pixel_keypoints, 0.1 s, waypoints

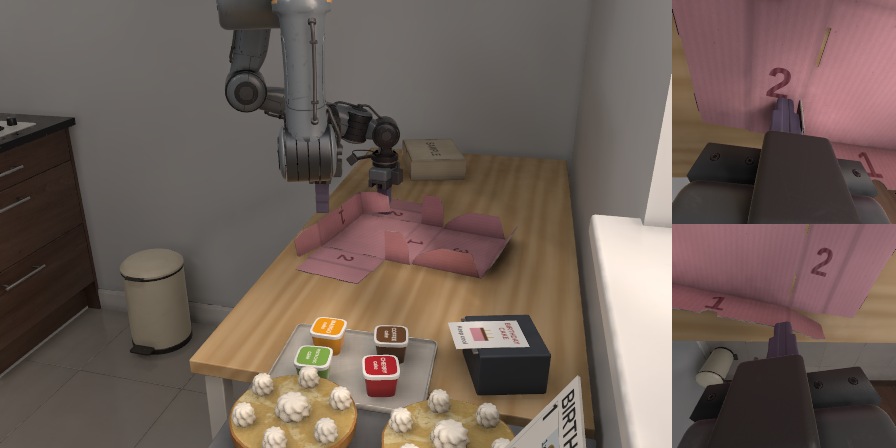R -31 -39 1486, 2 92 39, -8 39 -92, 0. L 127 -39 1692, 2 92 39, -47 35 -81, 0. Base. Camera 648, -2 -92 -39

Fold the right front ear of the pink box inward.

R463400503467470504462476501 L547415501545481501548478501 B500500500
